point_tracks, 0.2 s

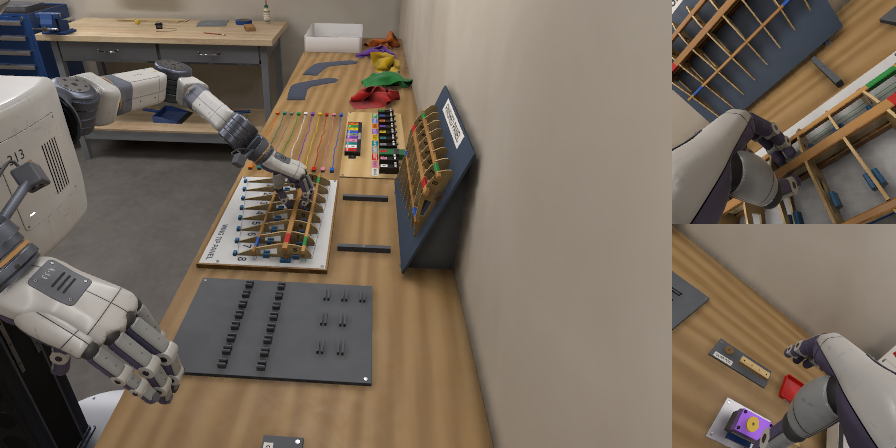R -221 145 481, -1 85 53, 100 4 -6, 96, tips 15 -12 123, 21 106 124, 4 106 125, -13 107 122, -28 104 102. L -101 -52 1200, 13 83 54, -99 8 13, 19, tips 15 -30 125, 24 -64 125, 7 -64 125, -10 -41 61, -22 -39 56. Base. Camera 646, 1 -84 -54
0: (82.9, 273.1, 0.417)
1: (60.1, 363.8, 0.485)
2: (171.9, 370.9, 0.478)
3: (0.015, -0.012, 0.123)
4: (0.021, 0.106, 0.124)
5: (0.004, 0.106, 0.125)
6: (-0.013, 0.107, 0.122)
7: (-0.028, 0.104, 0.102)
10: (286.0, 159.0, 1.136)
11: (287.4, 202.9, 1.203)
12: (302.5, 201.6, 1.198)
13: (0.015, -0.030, 0.125)
14: (0.024, -0.064, 0.125)
15: (0.007, -0.064, 0.125)
16: (-0.010, -0.041, 0.061)
17: (-0.022, -0.039, 0.056)
base: (0.000, 0.000, 0.000)

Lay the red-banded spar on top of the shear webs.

0: (82.4, 273.2, 0.417)
1: (59.7, 364.0, 0.484)
2: (171.5, 371.0, 0.478)
10: (285.6, 153.5, 1.128)
11: (287.0, 197.9, 1.195)
12: (302.3, 196.6, 1.190)
15: (0.007, -0.064, 0.126)
16: (-0.010, -0.039, 0.064)
17: (-0.022, -0.039, 0.058)
